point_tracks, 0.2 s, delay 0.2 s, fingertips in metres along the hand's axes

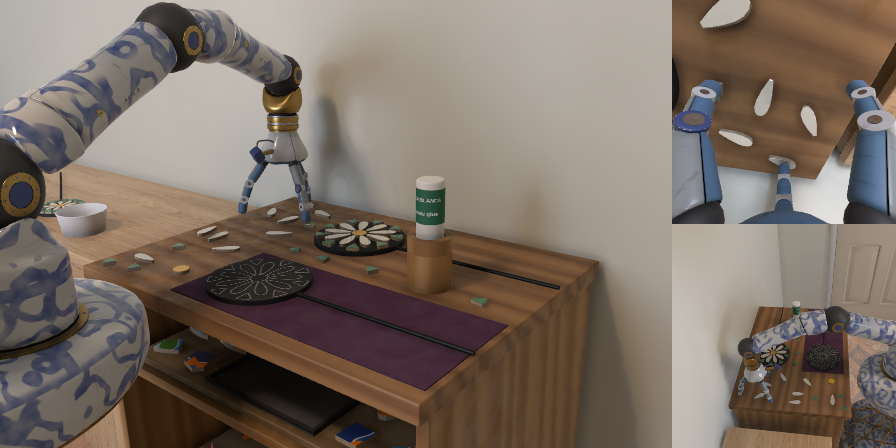R -100 -35 1310, 0 96 26, -54 -22 81, 142, tips 0 -82 147, 71 41 147, -74 43 145. Base. Camera 391, -3 -95 -31
0: (282.4, 144.2, 1.278)
1: (304.6, 214.1, 1.244)
2: (265.1, 197.4, 1.376)
3 thumb: (0.000, -0.082, 0.147)
4 index: (0.071, 0.041, 0.147)
5 middle: (-0.074, 0.043, 0.145)
base: (0.000, 0.000, 0.000)

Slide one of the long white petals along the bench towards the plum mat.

0: (272.5, 147.9, 1.249)
1: (294.8, 219.5, 1.214)
2: (255.4, 202.1, 1.346)
5 middle: (-0.069, 0.040, 0.147)
